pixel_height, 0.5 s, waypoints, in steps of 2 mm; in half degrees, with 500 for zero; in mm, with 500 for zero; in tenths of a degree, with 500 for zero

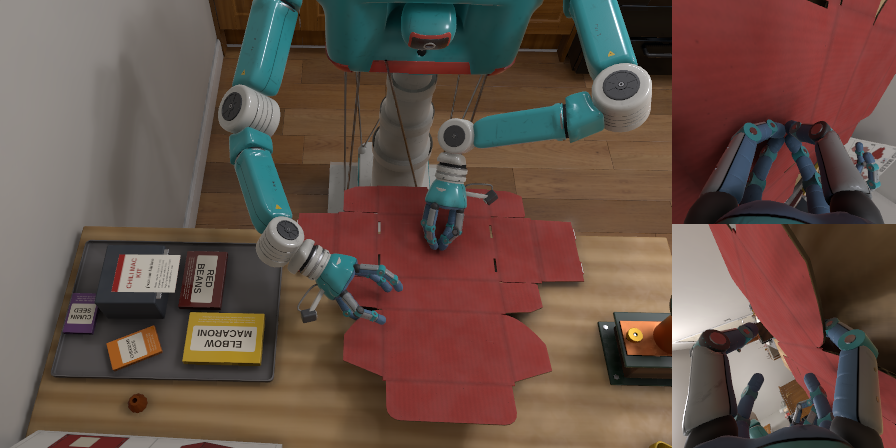R 82 1007 441, 85 37 -37, 18 45 87, 75, tips 0 -45 123, 49 0 123, 0 44 123, -44 0 123. L 202 1060 592, -15 67 -73, 72 -43 -54, 5, tips 0 10 123, 7 0 121, 0 -9 122, -10 0 123. Base. Camera 1899, 0 86 51, 100 0 0

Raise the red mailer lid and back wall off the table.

R379269461446460512501t500499500i496500500m500502500r499500500 L436245414501500500502t500500500i507500504m500498502r500500500 B500500500
